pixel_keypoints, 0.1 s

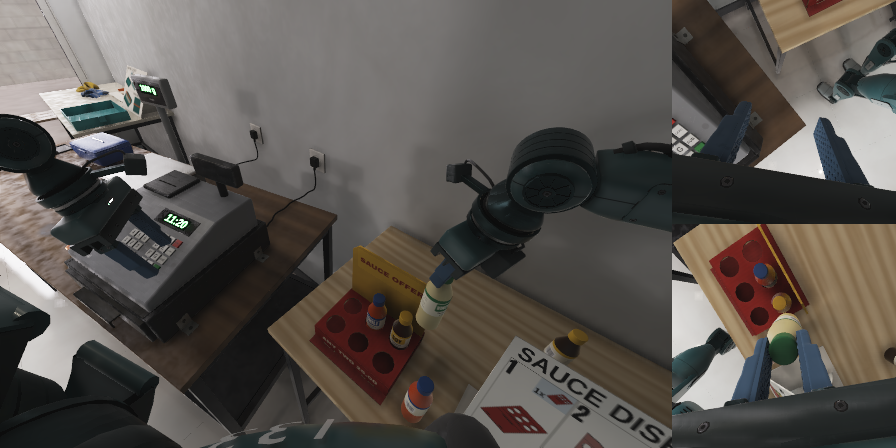R 169 77 409, -13 60 79, 86 -34 39, 25. L -300 50 442, 33 68 66, 18 64 -75, 61. Base. Camera 626, 0 -77 -64

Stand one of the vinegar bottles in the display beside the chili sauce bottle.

R607489544567559554589554525 L251464500
